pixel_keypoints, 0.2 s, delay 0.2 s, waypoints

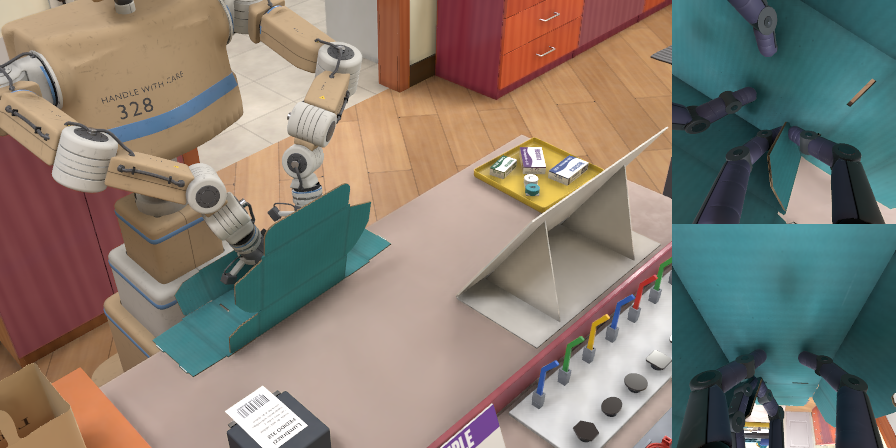R -110 111 1585, 37 53 76, -68 -41 61, 36, tips 0 -28 143, 0 24 144. L -38 96 1587, 11 94 32, 27 -33 90, 0, tips 0 12 142, 0 -2 144. Base. Camera 1846, -5 -80 -60

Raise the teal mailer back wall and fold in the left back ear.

R418543505455599503432575508t500494502i500510503 L474495507483575507480581507t500488495i500530478 B500501500
